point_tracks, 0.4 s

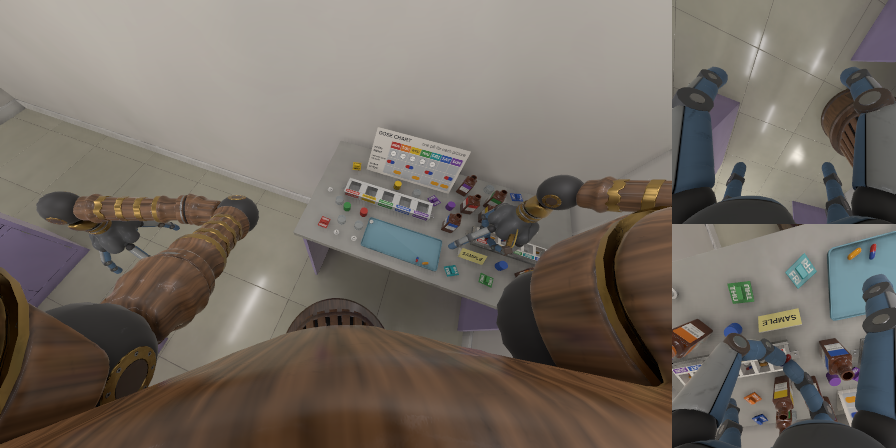R 521 54 779, 0 45 89, -20 -88 44, 3, tips 0 -10 162, 132 0 168, 0 12 162, -134 0 168. L -681 85 816, 0 44 90, 67 -66 33, 195, tips 0 110 179, 110 0 179, 0 -110 179, -110 0 179. Camera 840, 0 -45 -90
0: (510.4, 222.9, 0.672)
1: (487.8, 241.6, 0.774)
2: (484.6, 235.6, 0.784)
3: (0.000, -0.010, 0.162)
4: (0.132, 0.000, 0.168)
5: (0.000, 0.012, 0.162)
6: (-0.134, 0.000, 0.168)
10: (118.0, 233.2, 0.709)
11: (173.5, 226.7, 0.852)
12: (116.9, 268.4, 0.781)
13: (0.000, 0.110, 0.179)
14: (0.110, 0.000, 0.179)
15: (0.000, -0.110, 0.179)
16: (-0.110, 0.000, 0.179)

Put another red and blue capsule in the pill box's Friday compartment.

0: (544.3, 226.9, 0.673)
1: (517.2, 244.8, 0.776)
2: (514.1, 239.5, 0.785)
3: (0.000, -0.008, 0.161)
5: (0.001, 0.009, 0.161)
6: (-0.138, 0.000, 0.164)
